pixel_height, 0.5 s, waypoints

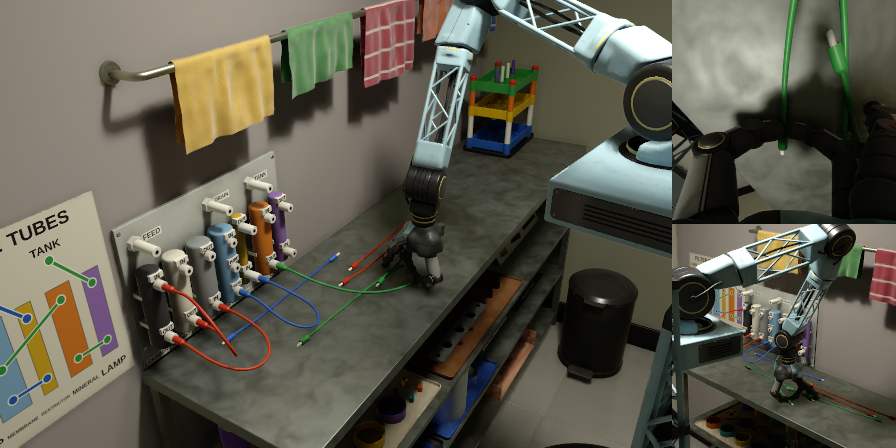R 178 862 1312, -3 100 5, -50 -6 87, 0, tips 0 -13 158, 30 109 169, 0 10 160, -30 115 164. Base. Camera 867, -2 46 89, 100 4 0

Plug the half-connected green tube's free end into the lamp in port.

R405263059501466500500t500506497i500488506m500491495r500488508 B500500500
